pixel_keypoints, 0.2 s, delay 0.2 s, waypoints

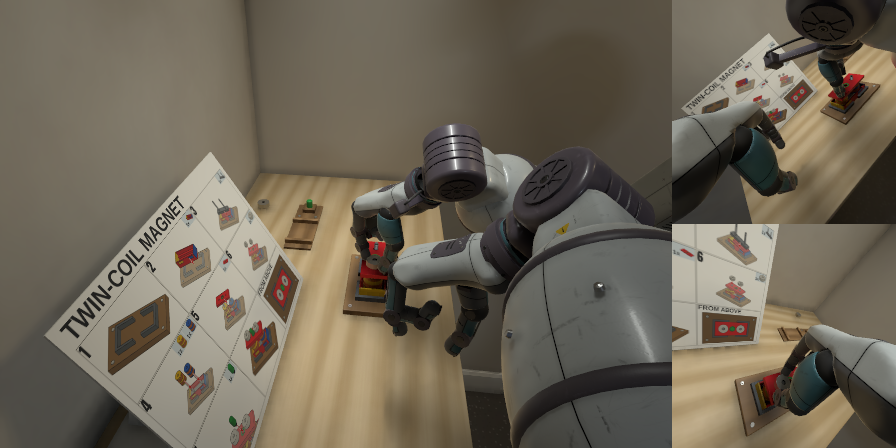R 70 59 800, -1 84 55, -62 -44 65, 12, tips 22 35 153, 23 81 154, 9 55 79. L 113 136 564, -1 84 54, 90 24 -36, 29, tips 22 -24 154, 22 -92 155, 9 -54 92. Base. Camera 570, 0 -84 -54

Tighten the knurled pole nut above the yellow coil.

R543459499546553497531538501t500499500i500501500m500500500 L602543501609668499569648502t500500500i500499500m500499500 B499500500
